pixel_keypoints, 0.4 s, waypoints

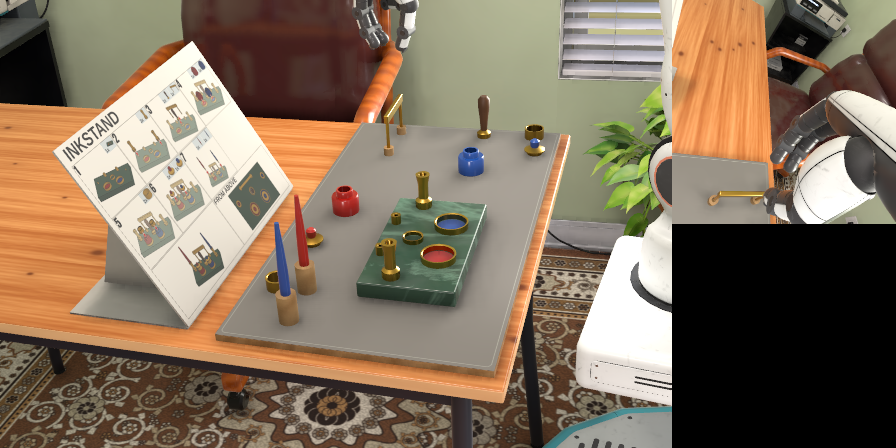R 92 -322 1663, 9 87 49, -71 -29 64, 31, tips 21 40 176, 34 92 178, 9 92 178, -14 57 94, -30 55 85. Camera 1513, -8 -86 -50

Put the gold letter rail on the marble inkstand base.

R550174523569274527538272518t501501500i500499500m500499500r500500499l500500500
